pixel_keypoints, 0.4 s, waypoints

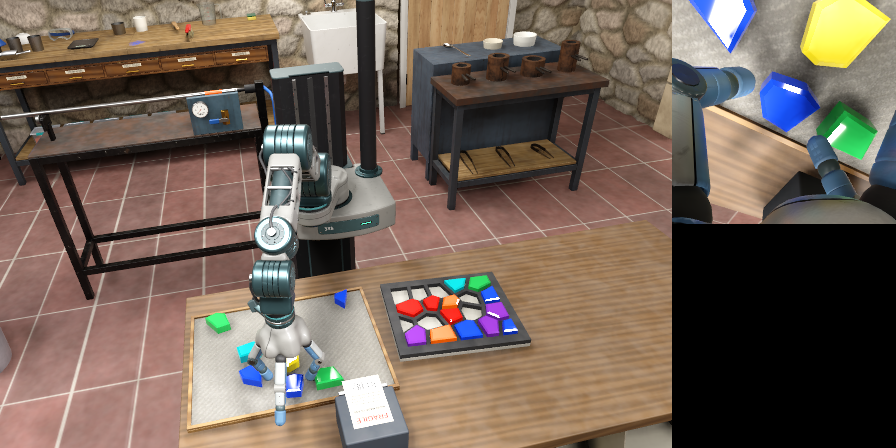R -100 318 1111, 5 83 55, 100 -2 -7, 69, tips 0 -44 158, 124 0 138, 0 44 158, -124 0 138. Base. Camera 1729, -5 -83 -55

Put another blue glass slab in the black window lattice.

R447670509435729508471729508t500505500i500500500m500495500r500500500 B500500500
